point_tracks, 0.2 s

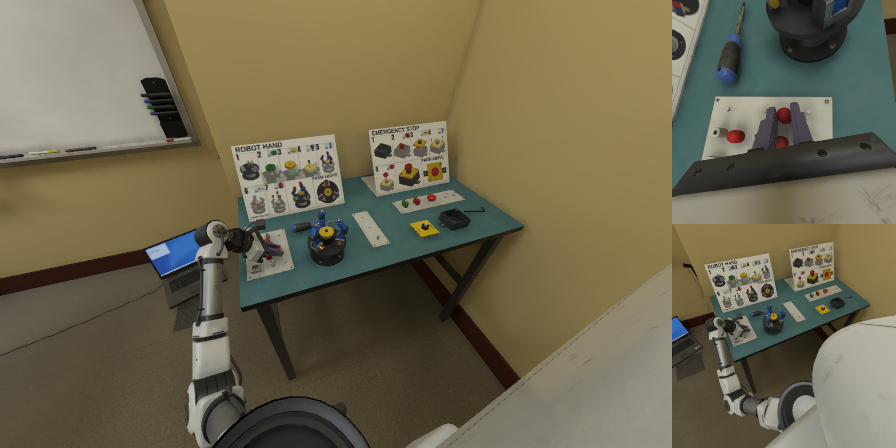R -196 89 758, 57 28 77, 55 58 -61, 19. Base. Head -26 41. Camera 1453, 0 -76 -65
0: (246.0, 241.8, 0.665)
1: (274.9, 245.7, 0.769)
2: (279.4, 253.1, 0.746)
base: (0.000, 0.000, 0.000)
head: (-0.451, 0.711)

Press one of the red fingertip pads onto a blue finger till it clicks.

0: (246.6, 237.1, 0.650)
1: (277.0, 242.3, 0.750)
2: (278.5, 247.2, 0.740)
head: (-0.448, 0.712)
